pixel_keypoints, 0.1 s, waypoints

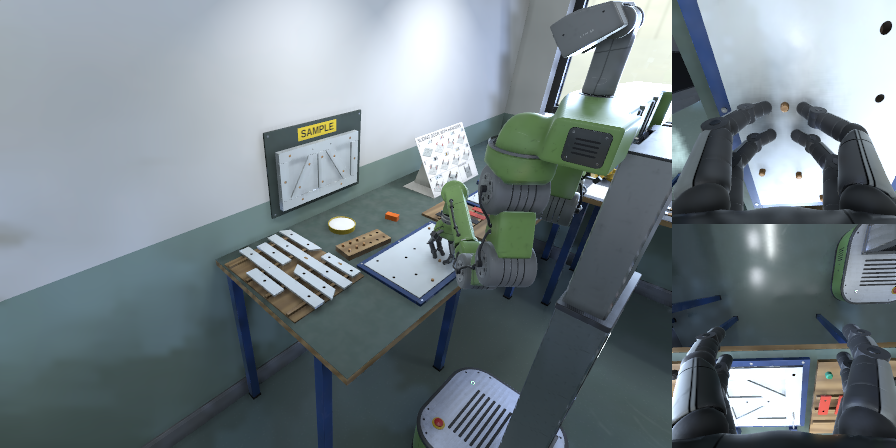R 914 -87 1472, 0 86 51, -73 35 -59, 126, tips 18 -74 147, 18 74 147, -18 74 147, -18 -74 147. L 387 117 1325, 0 86 51, -60 -41 69, 27, tips 18 21 146, 18 -22 146, -18 -17 146, -18 16 146. Base. Camera 809, 0 -86 -51

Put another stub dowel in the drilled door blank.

R735425500732458500719475500i500500500 L612498492602537490610545496t500498500i500502500m500502500r500498500 B500500500
